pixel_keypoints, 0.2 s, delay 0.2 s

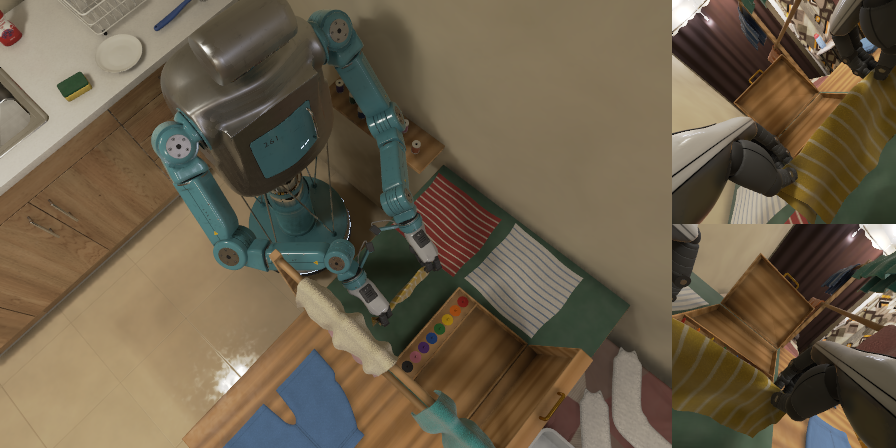R 122 241 1268, 22 54 81, 55 62 -56, 0, tips 16 42 122, 22 56 124, 5 57 125. L 250 115 1310, 23 53 82, -58 -60 55, 0, tips 16 -42 123, 21 -56 125, 4 -57 125. Base. Camera 2226, -6 -35 -94

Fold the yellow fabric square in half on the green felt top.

R537604500t501510496i499492497m499497499 Lt501490496i500508497m500503499
